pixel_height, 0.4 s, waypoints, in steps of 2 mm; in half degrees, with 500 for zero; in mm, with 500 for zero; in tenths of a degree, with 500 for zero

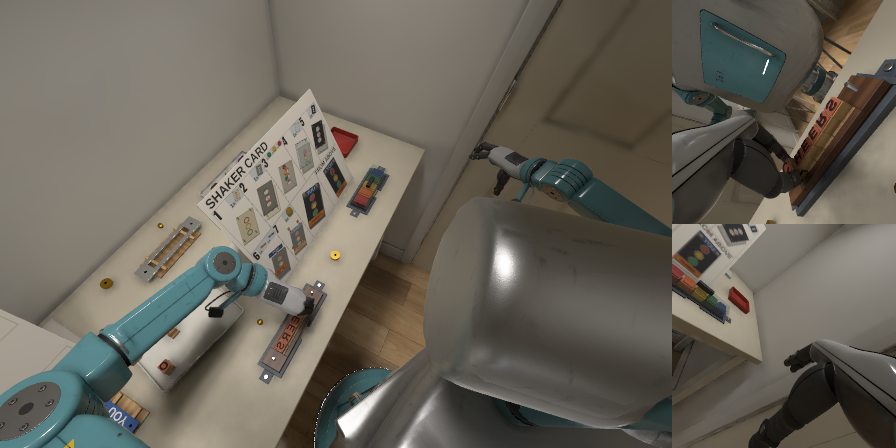R 431 597 560, 5 92 38, -46 -32 83, 96, tips 15 -12 123, 21 106 124, 4 106 125. L -44 680 224, 33 91 26, -87 19 45, 7, tips 16 -31 124, 16 -61 126, 7 -45 63. Base. Camera 1528, 4 84 54, 100 -4 0

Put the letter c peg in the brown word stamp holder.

R485172465501500502500t500500500i500500500m500500500 L303302422504500510493t501489497i501510496m500500500 B500500500
